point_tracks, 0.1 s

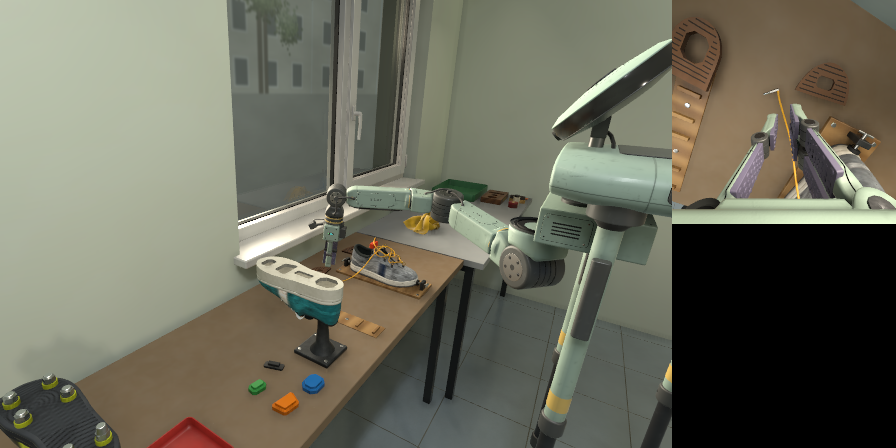R -26 132 1394, -12 93 34, 13 -33 93, 15. Base. Camera 1439, 3 -94 -33
0: (331.6, 228.7, 1.353)
1: (327.1, 261.8, 1.378)
2: (328.6, 257.7, 1.410)
base: (0.000, 0.000, 0.000)

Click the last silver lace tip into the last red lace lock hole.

0: (324.6, 236.7, 1.359)
1: (323.5, 269.9, 1.382)
2: (323.2, 265.7, 1.415)
